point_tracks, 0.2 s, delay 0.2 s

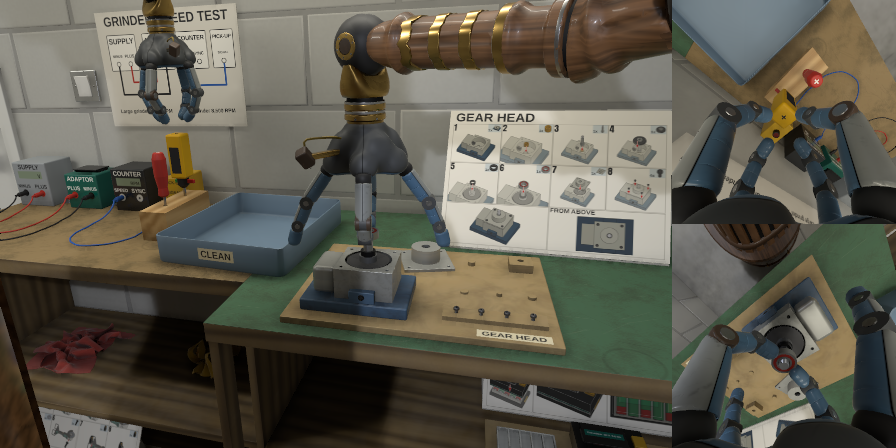R 49 21 756, 4 94 33, 13 -33 93, 29, tips 0 -23 162, 116 0 177, -1 25 162, -116 0 177. L -387 -261 1149, 4 94 33, -27 33 -91, 52, tips 0 36 179, 36 0 179, 0 -35 178, -35 0 179. Base. Camera 1251, -4 -94 -33
0: (365.0, 161.0, 0.716)
1: (365.4, 242.2, 0.733)
2: (367.4, 230.9, 0.779)
3: (0.000, -0.023, 0.162)
4: (0.116, 0.000, 0.177)
5: (-0.001, 0.025, 0.162)
6: (-0.116, 0.000, 0.177)
10: (164.9, 60.5, 1.109)
11: (163.8, 115.4, 1.117)
12: (181.0, 111.7, 1.182)
13: (0.000, 0.036, 0.179)
14: (0.036, 0.000, 0.179)
15: (0.000, -0.035, 0.178)
16: (-0.035, 0.000, 0.179)
base: (0.000, 0.000, 0.000)

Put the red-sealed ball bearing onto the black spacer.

0: (365.1, 175.5, 0.723)
1: (365.8, 253.6, 0.747)
2: (367.2, 245.3, 0.779)
3: (0.000, -0.018, 0.158)
5: (-0.001, 0.017, 0.158)
10: (165.0, 60.5, 1.109)
11: (163.8, 115.5, 1.117)
12: (181.1, 111.7, 1.182)
14: (0.036, 0.000, 0.178)
15: (0.000, -0.036, 0.178)
16: (-0.036, 0.000, 0.179)
